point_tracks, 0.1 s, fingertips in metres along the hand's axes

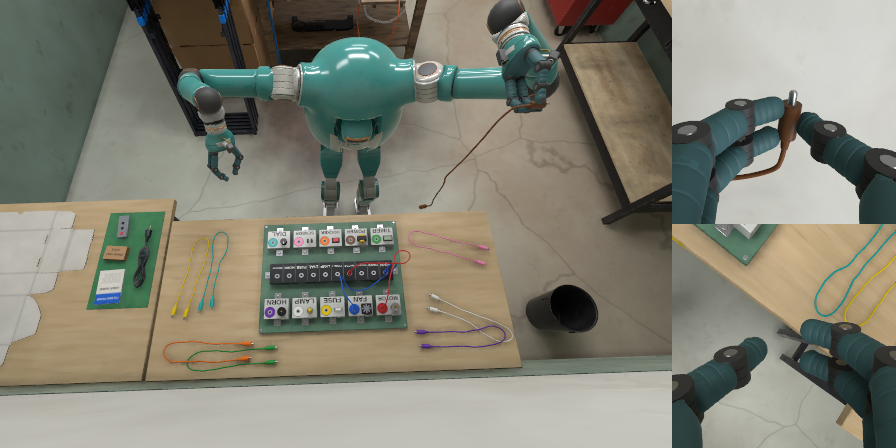R -348 -166 1037, 3 75 66, -73 47 -50, 21, tips 0 -20 146, 12 19 147, -12 18 146. L 377 -232 605, 3 93 -37, 0 -37 -93, 8, tips 0 16 147, 12 -8 146, -12 -10 147. Base. Camera 1951, -1 -38 -93
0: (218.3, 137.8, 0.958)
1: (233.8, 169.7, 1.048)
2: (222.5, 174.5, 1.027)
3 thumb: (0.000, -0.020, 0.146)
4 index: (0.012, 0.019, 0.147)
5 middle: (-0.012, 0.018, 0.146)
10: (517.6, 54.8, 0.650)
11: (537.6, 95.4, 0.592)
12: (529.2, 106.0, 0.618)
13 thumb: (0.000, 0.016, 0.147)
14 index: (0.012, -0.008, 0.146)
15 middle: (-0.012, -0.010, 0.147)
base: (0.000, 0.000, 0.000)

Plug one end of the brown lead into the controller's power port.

0: (218.4, 138.0, 0.958)
1: (233.9, 169.8, 1.047)
2: (222.6, 174.7, 1.027)
10: (517.7, 55.1, 0.650)
11: (536.5, 97.3, 0.596)
12: (530.4, 105.0, 0.615)
13 thumb: (0.000, -0.001, 0.140)
14 index: (0.012, 0.006, 0.139)
15 middle: (-0.012, 0.001, 0.142)
base: (0.006, 0.005, 0.000)
